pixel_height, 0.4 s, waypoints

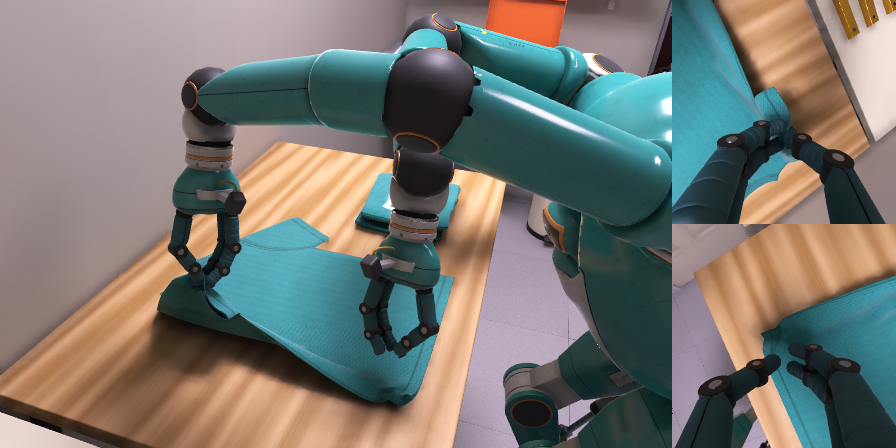R 87 506 559, -11 95 -29, -74 12 66, 7, tips 0 -12 142, 12 13 148, -12 10 148. L -169 445 626, -9 97 -24, -80 -22 -56, 0, tips 0 6 147, 12 -5 147, -12 -6 147. Base. Camera 572, 1 50 86, 100 -2 0

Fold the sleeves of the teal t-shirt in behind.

R386357056518491496549t500476502i500523500m500525501 L203272127t500468479i500525486m500525486
